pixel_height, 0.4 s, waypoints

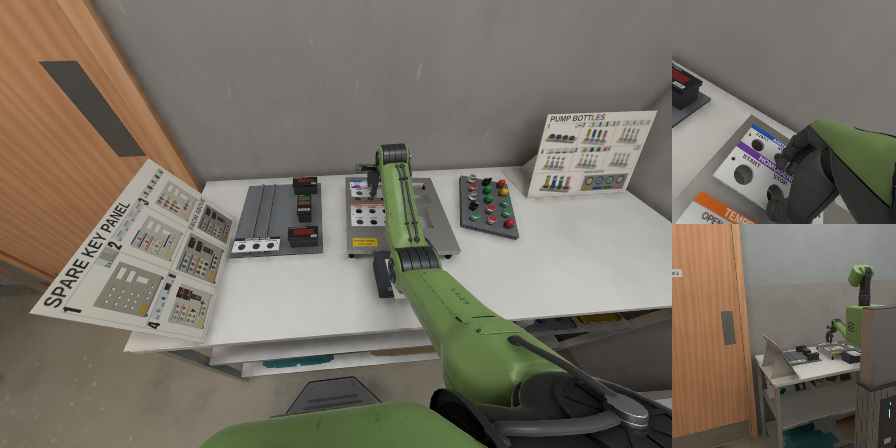R 129 522 605, -2 100 0, 3 0 100, 38, tips 15 21 124, 24 73 125, 6 75 126, -10 42 56. Base. Camera 620, 0 76 65, 100 0 0

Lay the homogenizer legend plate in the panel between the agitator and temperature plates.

R369190086500498500485t501506499i500498500m500496499r500500500
